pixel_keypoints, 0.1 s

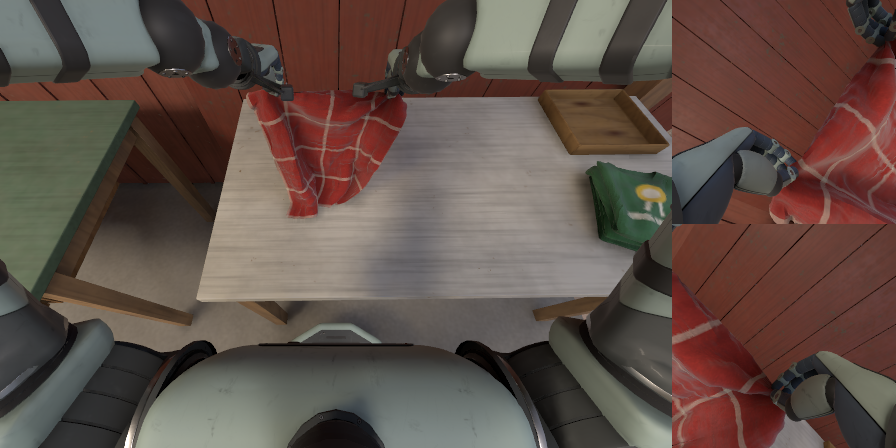R 108 -258 506, 0 21 98, 3 -98 21, 0, tips 14 39 102, 18 49 105, 3 47 104, -10 44 102. L -117 -261 499, 4 19 98, -16 97 -19, 0, tips 13 -37 103, 18 -48 105, 3 -47 104, -10 -43 103. Base. Head 0 62. Camera 1412, 0 -47 -88

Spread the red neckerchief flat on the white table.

R573204466555298476555284475t501508496i499492497m500499499r500501500 L414197464438294475440279473t501489495i499510496m500504498r500500500 B500500500
